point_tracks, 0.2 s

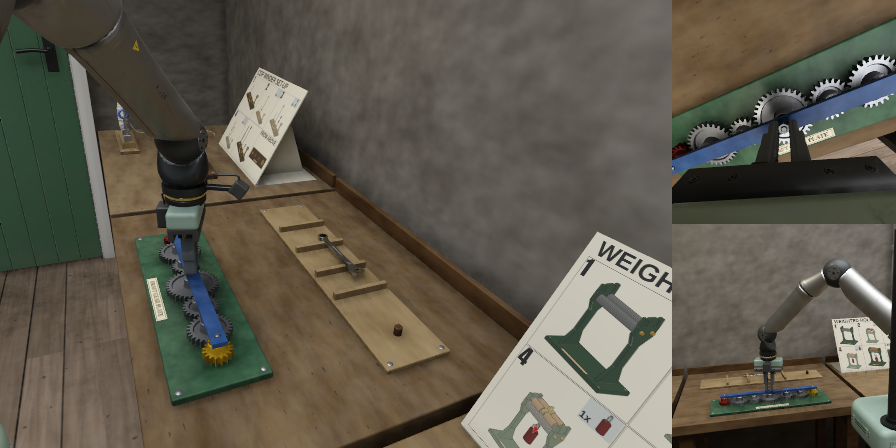R -250 69 797, -7 90 44, 15 44 -88, 12. Base. Camera 496, 7 -90 -44
0: (185.1, 199.2, 0.745)
1: (191.3, 258.3, 0.812)
2: (189.0, 268.0, 0.783)
base: (0.000, 0.000, 0.000)

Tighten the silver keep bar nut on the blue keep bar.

0: (185.2, 199.1, 0.745)
1: (194.7, 259.2, 0.809)
2: (185.5, 266.9, 0.785)
